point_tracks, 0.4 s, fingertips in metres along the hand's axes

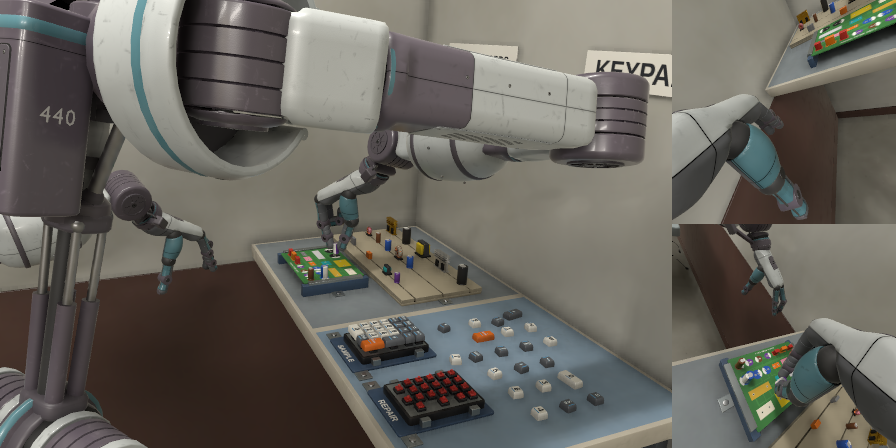R 0 38 1259, -3 94 34, -84 -21 50, 0, tips 21 44 153, 24 71 156, 9 56 79. L -341 117 1334, 0 93 37, -57 30 -76, 119, tips 21 14 152, 30 -130 154, 6 -130 154. Base. Camera 528, 2 -95 -32
0: (336.8, 187.1, 1.218)
1: (339.1, 241.4, 1.254)
2: (331.3, 239.3, 1.264)
3 thumb: (0.021, 0.044, 0.153)
4 index: (0.024, 0.071, 0.156)
5 middle: (0.009, 0.056, 0.079)
10: (181.5, 225.6, 1.290)
11: (162.3, 285.6, 1.281)
12: (208.9, 263.4, 1.387)
13 thumb: (0.021, 0.014, 0.152)
14 index: (0.030, -0.130, 0.154)
15 middle: (0.006, -0.130, 0.154)
base: (0.000, 0.000, 0.000)

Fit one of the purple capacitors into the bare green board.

0: (319.6, 192.0, 1.204)
1: (322.1, 246.2, 1.243)
2: (312.9, 246.4, 1.239)
3 thumb: (0.022, 0.055, 0.150)
4 index: (0.026, 0.060, 0.152)
5 middle: (0.009, 0.055, 0.080)
10: (181.6, 225.5, 1.290)
11: (162.4, 285.6, 1.281)
12: (209.0, 263.3, 1.387)
